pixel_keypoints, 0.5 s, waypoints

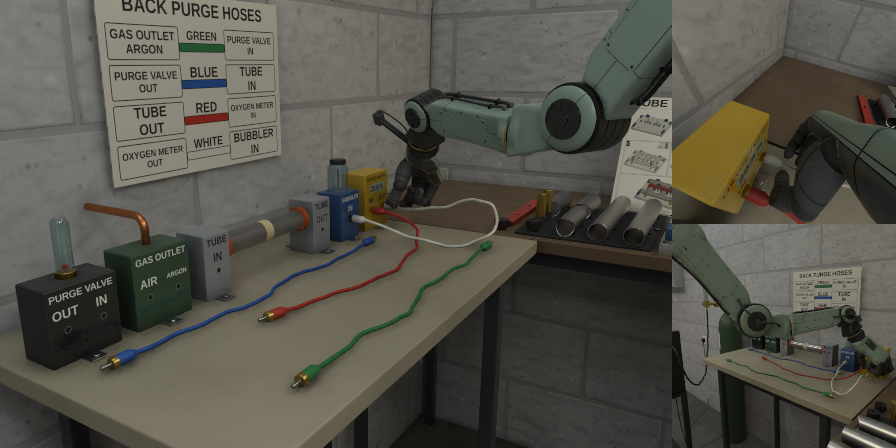R 137 -32 1333, -39 87 30, 54 -4 84, 11, tips 22 35 129, 23 78 131, 8 53 88, -13 48 80. Base. Camera 1207, -1 -97 -25

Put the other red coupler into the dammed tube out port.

R557391364533480353534478355t500501500i500499500m500500501r500500501 B500500500
